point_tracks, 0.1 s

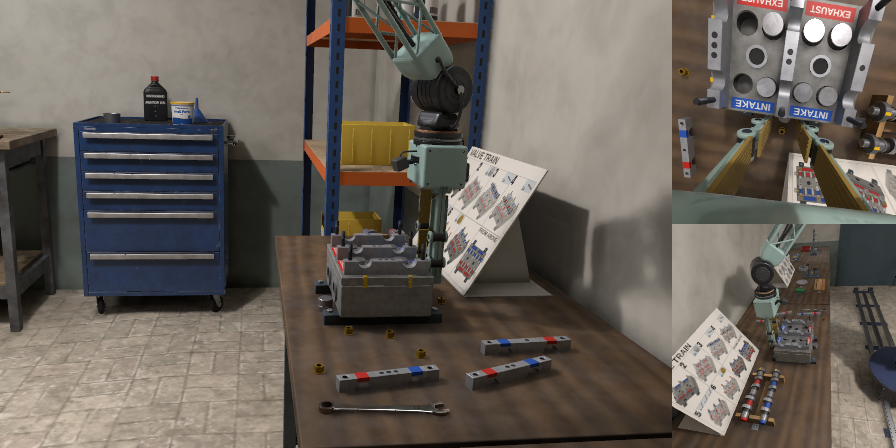R 181 83 1193, -4 97 23, -13 -23 96, 49. Base. Camera 427, 3 -97 -23
0: (432.0, 205.1, 1.166)
1: (432.6, 270.7, 1.160)
2: (422.9, 260.3, 1.227)
base: (0.000, 0.000, 0.000)

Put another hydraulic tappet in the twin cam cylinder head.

0: (431.9, 205.8, 1.166)
1: (432.5, 271.4, 1.161)
2: (422.8, 260.9, 1.227)
